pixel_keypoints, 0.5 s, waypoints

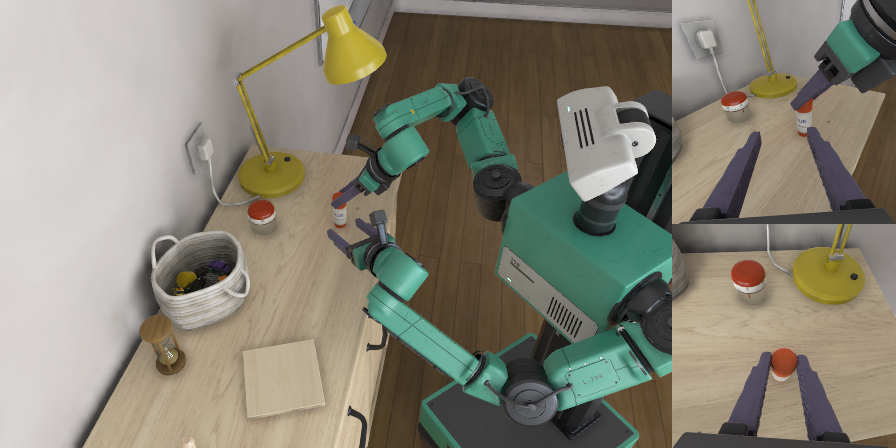R 10 -58 1242, -55 37 75, 42 -65 63, 29. L 21 11 1155, -41 -33 85, 89 -34 30, 54. Camera 1717, -4 -71 -70

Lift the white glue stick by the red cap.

R536408472498461468503442465 L536539500525497500493516500
